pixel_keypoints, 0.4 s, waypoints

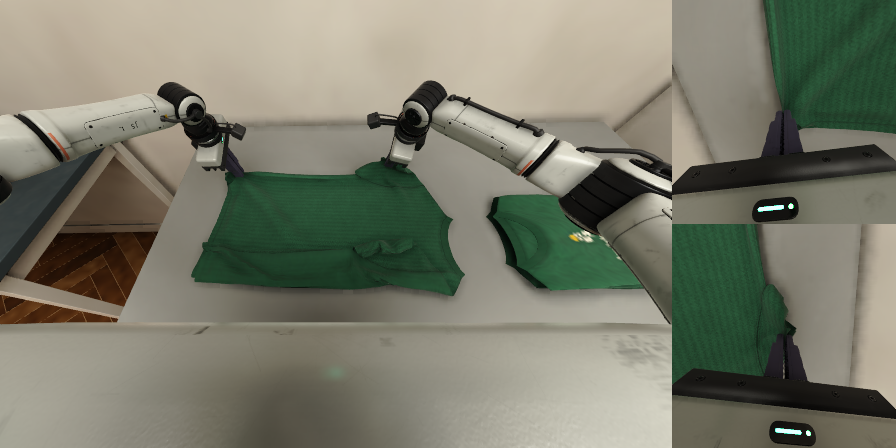R 161 -187 672, -1 13 99, 25 -96 13, 4. L -296 -158 679, 0 27 96, 2 96 -27, 3. Base. Head 0 58. Camera 1350, 0 -53 -85

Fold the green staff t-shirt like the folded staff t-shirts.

R568379445555411457555404454 L379389468399426477400419473
